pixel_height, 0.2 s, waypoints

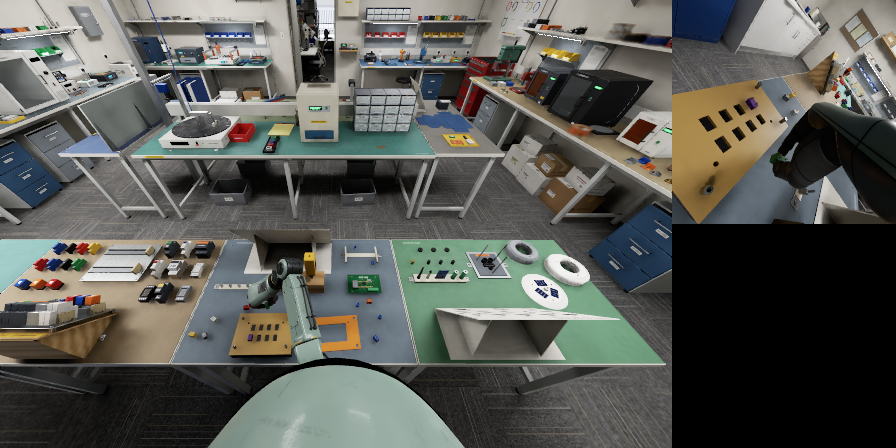R -277 858 405, -6 98 17, -96 -1 -28, 1, tips 19 42 148, 22 70 149, 8 53 79, -14 49 71. Base. Head 0 45. Camera 933, 0 71 71, 100 0 0

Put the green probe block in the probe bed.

R267312086499513500499t501507498i501493498m500500498r500501498 B500500500 E500501
